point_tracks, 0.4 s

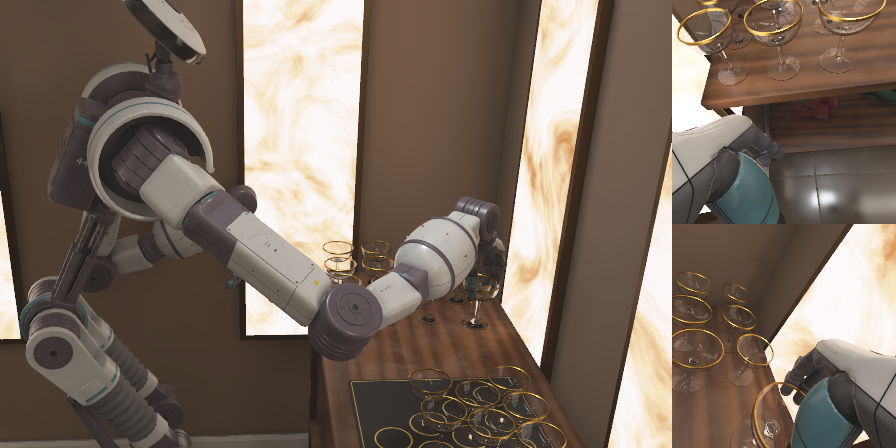R 354 152 1865, -3 92 38, 60 -29 74, 72, tips 21 11 153, 30 104 154, 6 103 154. L -230 186 2135, -34 94 -4, -79 -31 -53, 119, tips 21 14 152, 30 -130 154, 6 -130 154. Base. Camera 1732, 4 -93 -38
0: (485.0, 240.3, 1.819)
1: (471.1, 292.0, 1.831)
2: (488.6, 278.8, 1.899)
3: (0.021, 0.011, 0.153)
4: (0.030, 0.104, 0.154)
5: (0.006, 0.103, 0.154)
10: (267.5, 249.0, 2.139)
11: (231.1, 282.7, 2.098)
12: (273.3, 295.9, 2.171)
13: (0.021, 0.014, 0.152)
14: (0.030, -0.130, 0.154)
15: (0.006, -0.130, 0.154)
base: (0.000, 0.000, 0.000)

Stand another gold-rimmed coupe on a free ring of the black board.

0: (470.8, 239.9, 1.729)
1: (460.1, 294.0, 1.742)
2: (470.8, 280.8, 1.806)
3: (0.022, 0.022, 0.153)
4: (0.030, 0.097, 0.154)
5: (0.006, 0.099, 0.154)
10: (267.4, 249.1, 2.139)
11: (231.0, 282.8, 2.098)
12: (273.3, 296.0, 2.171)
